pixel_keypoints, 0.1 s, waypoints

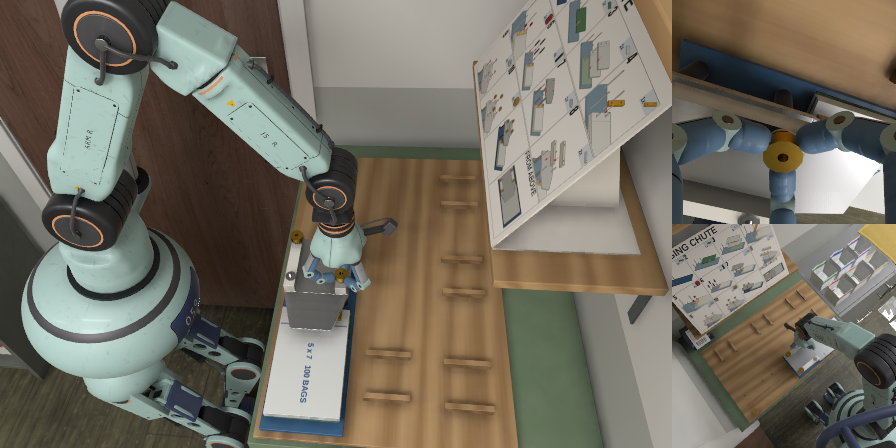R 11 98 1012, 6 65 76, -29 74 -61, 20, tips 0 -18 132, 15 9 132, -16 8 133. Base. Camera 932, -6 -65 -76

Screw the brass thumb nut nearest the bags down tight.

R501517499510572493500585506t500503498i495499498m505497497 B501500500
